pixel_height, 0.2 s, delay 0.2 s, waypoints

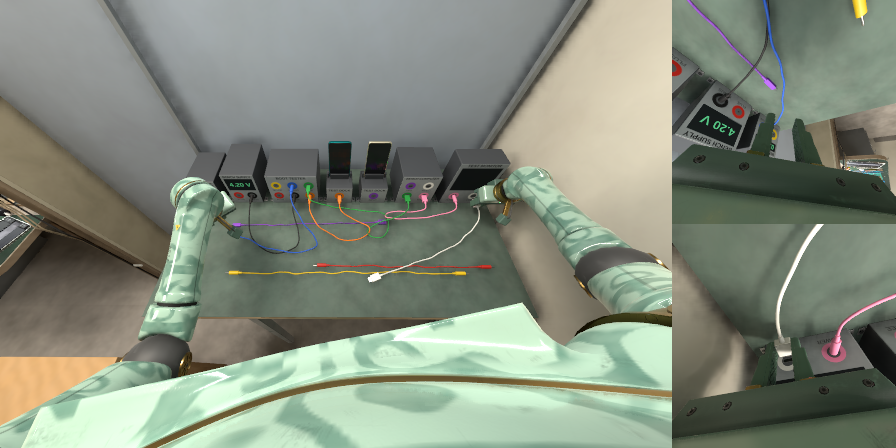R 488 604 483, 1 91 41, -100 1 0, 20. L -343 529 366, -32 87 38, -75 1 -66, 26. Base. Head -11 57. Camera 654, 0 84 55, 100 0 0

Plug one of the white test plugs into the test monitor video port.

R476199052500500500480 L216218125499501500500 B500500501
